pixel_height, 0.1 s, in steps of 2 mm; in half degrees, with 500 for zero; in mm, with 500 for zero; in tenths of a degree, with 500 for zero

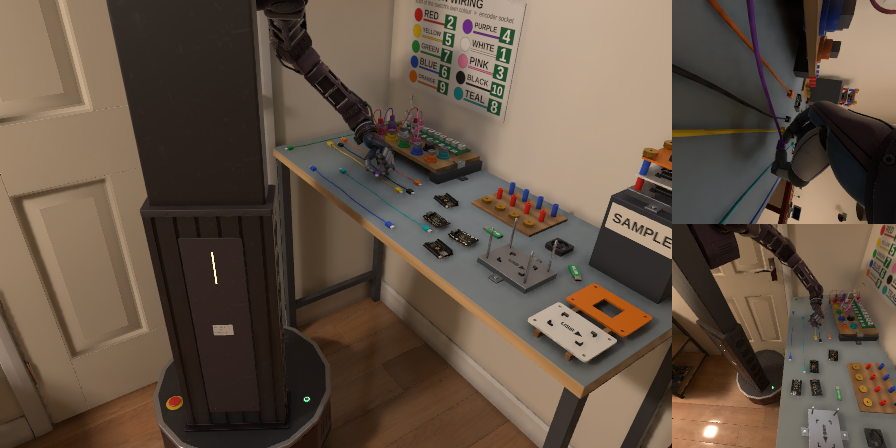R 121 623 1256, -19 65 -74, 97 -1 -26, 3, tips 13 27 91, 15 48 93, 5 38 53, -9 36 47, -18 34 43. Base. Camera 1446, 0 53 85, 100 -1 0

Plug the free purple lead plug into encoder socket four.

R388164428507505488497t503520489i504481486m500500501r500500500l500500500 B500500500
